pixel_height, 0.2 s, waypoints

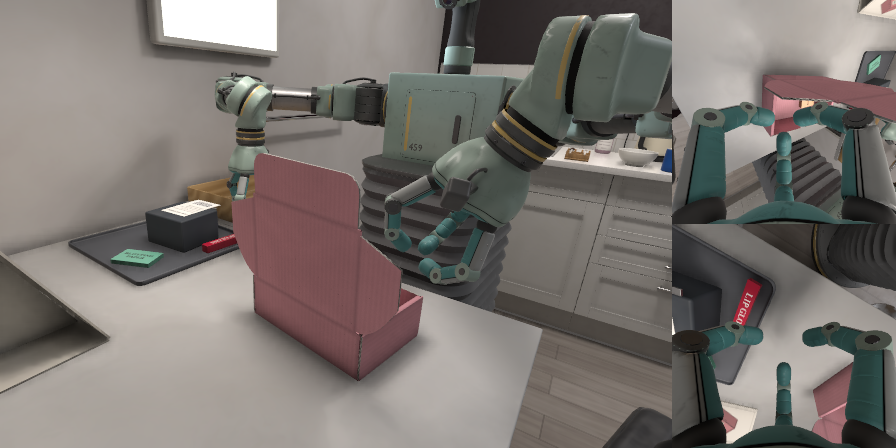R -175 281 844, 0 100 0, 79 0 -61, 47, tips 0 -33 134, 26 15 133, -26 15 132. L 100 182 411, -44 86 26, -89 -46 1, 24, tips 0 20 133, 18 -10 133, -17 -10 133. Base. Camera 381, 2 34 94, 100 -5 0

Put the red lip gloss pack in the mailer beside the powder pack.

R241218067500507500497t500502499i499500500m501500500 L414256198500500500501t500499500i500500500m500500500 B500500500
